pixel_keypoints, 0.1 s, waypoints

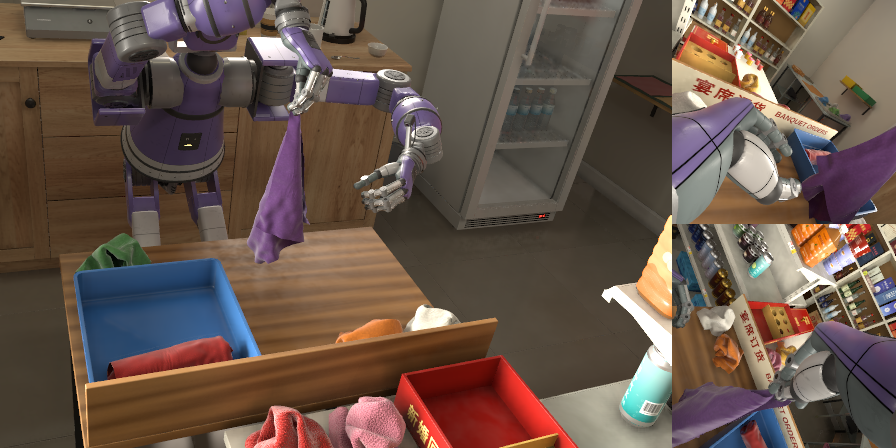R -67 -219 1292, -33 91 26, 80 41 -44, 0, tips 13 46 125, 24 47 125, 2 51 128, -13 47 122. L 60 -71 1479, -93 33 -16, -33 -56 76, 29, tips 15 -25 125, 21 -68 126, 4 -69 126, -13 -68 122. Base. Camera 927, 16 -84 -52

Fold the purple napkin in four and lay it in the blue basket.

R482230500457321500468328499t503518492i496490495m502490495r500500500 L576423498521440499530460496t500500500m500500500r500500500 B500499500
